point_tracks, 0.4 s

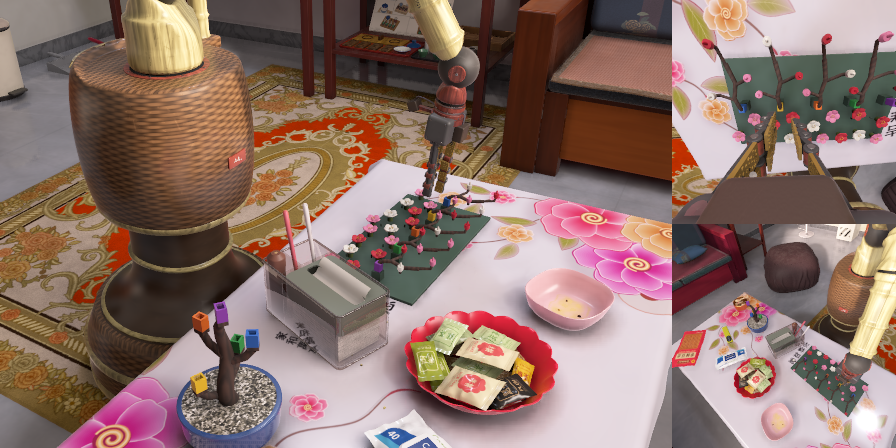R 212 -87 1572, -12 82 57, -54 42 -73, 24. Base. Camera 855, -1 -86 -51
0: (441.7, 136.0, 1.505)
1: (435.1, 180.1, 1.588)
2: (426.3, 187.7, 1.556)
base: (0.000, 0.000, 0.000)

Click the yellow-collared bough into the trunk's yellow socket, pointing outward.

0: (443.5, 151.7, 1.528)
1: (437.5, 193.9, 1.613)
2: (428.7, 201.9, 1.582)
